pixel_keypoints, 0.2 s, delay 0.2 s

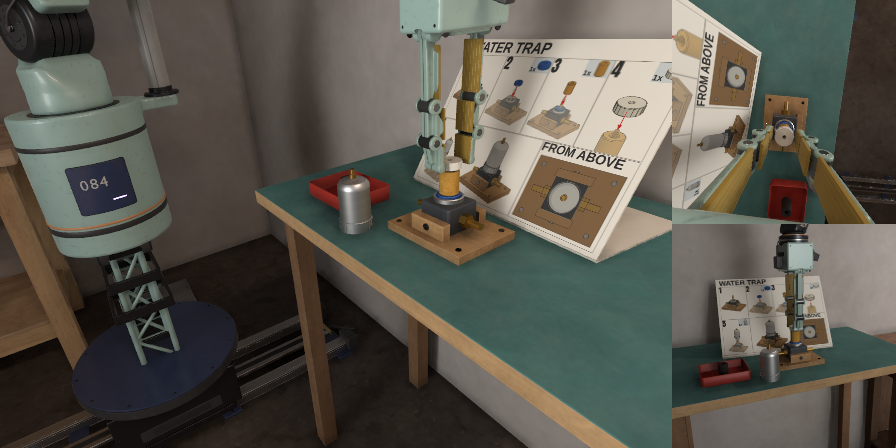R 169 -109 635, 9 90 43, -87 28 -41, 45. Camera 330, -9 -90 -43

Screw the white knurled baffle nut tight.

R614261500623380510600397489
